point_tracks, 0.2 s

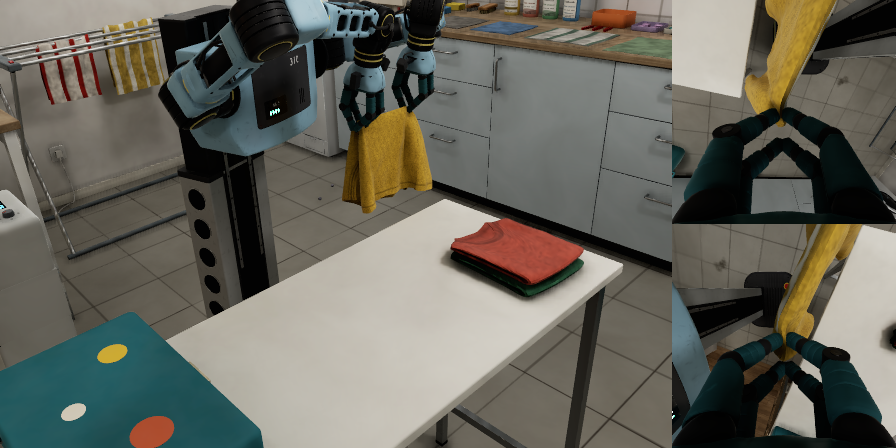R 50 -223 1365, -11 82 56, 84 38 -39, 0, tips 18 -8 131, 19 8 132, -19 6 132, -19 -3 132. L 172 -285 1464, -11 82 56, -84 -38 39, 0, tips 20 5 132, 19 -11 132, -19 -6 130, -19 3 131. Base. Camera 688, -6 -88 -47
0: (365.5, 68.4, 1.297)
1: (354.1, 119.6, 1.368)
2: (361.9, 122.5, 1.361)
3: (0.018, -0.008, 0.131)
4: (0.019, 0.008, 0.132)
5: (-0.019, 0.006, 0.132)
6: (-0.019, -0.003, 0.132)
10: (417.4, 52.0, 1.397)
11: (404.5, 100.6, 1.468)
12: (412.0, 103.1, 1.460)
13: (0.020, 0.005, 0.132)
14: (0.019, -0.011, 0.132)
15: (-0.019, -0.006, 0.130)
16: (-0.019, 0.003, 0.131)
base: (0.000, 0.000, 0.000)

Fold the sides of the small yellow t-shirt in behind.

0: (365.2, 73.3, 1.304)
1: (353.4, 123.8, 1.376)
2: (361.2, 126.7, 1.368)
3: (0.019, 0.025, 0.108)
4: (0.019, -0.038, 0.090)
5: (-0.019, -0.038, 0.090)
6: (-0.019, 0.042, 0.088)
10: (416.8, 56.5, 1.404)
11: (403.5, 104.4, 1.476)
12: (410.9, 107.0, 1.468)
13: (0.018, -0.030, 0.105)
14: (0.019, 0.035, 0.092)
15: (-0.019, 0.034, 0.093)
16: (-0.019, -0.038, 0.092)
